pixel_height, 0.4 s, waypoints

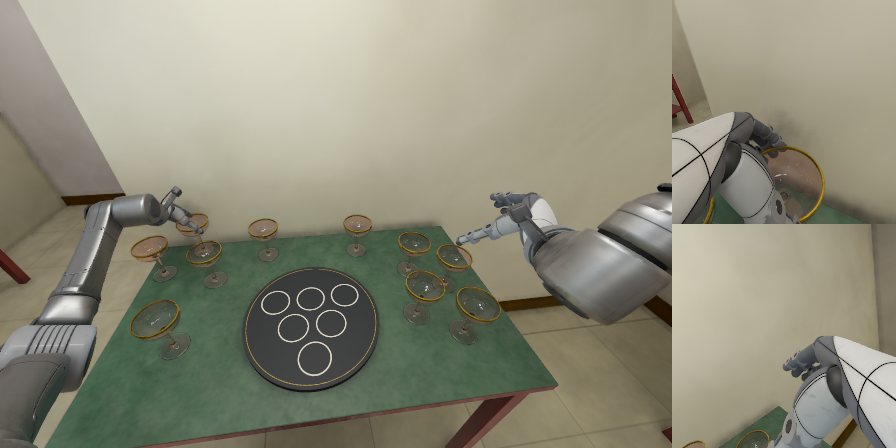R 277 287 405, -33 60 73, 75 -30 59, 104, tips 9 -10 133, 25 112 135, 7 113 135, -11 113 131. L -475 514 699, 38 83 41, 73 0 -68, 87, tips 10 0 134, 25 -102 135, 6 -103 135, -11 -98 131. Base. Camera 659, 0 60 80, 100 0 0

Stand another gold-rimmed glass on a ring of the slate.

R464220339492498500500 L182203232500512500485t500481501i499512501m500508500r500502500 B500500500
